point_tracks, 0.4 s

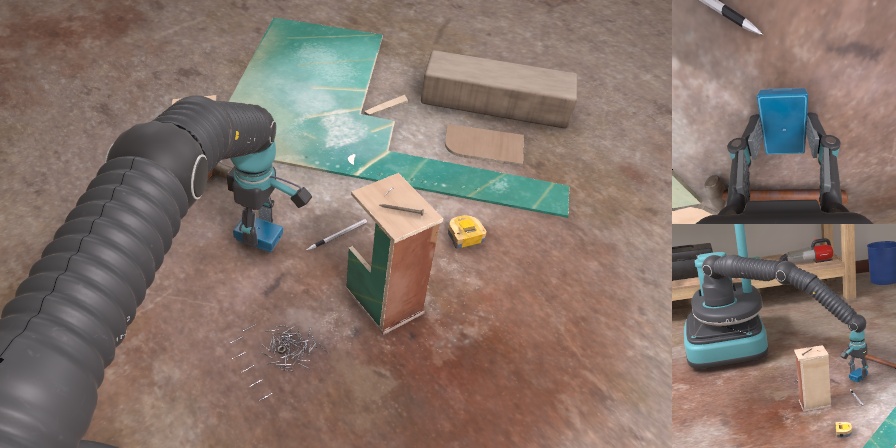R -144 8 1301, -3 69 72, -39 66 -65, 49. Camera 982, 3 -70 -72
0: (253.7, 179.5, 1.215)
1: (265.6, 215.4, 1.324)
2: (248.4, 240.0, 1.279)

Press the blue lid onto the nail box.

0: (253.9, 183.8, 1.222)
1: (268.3, 215.5, 1.338)
2: (245.9, 247.7, 1.280)
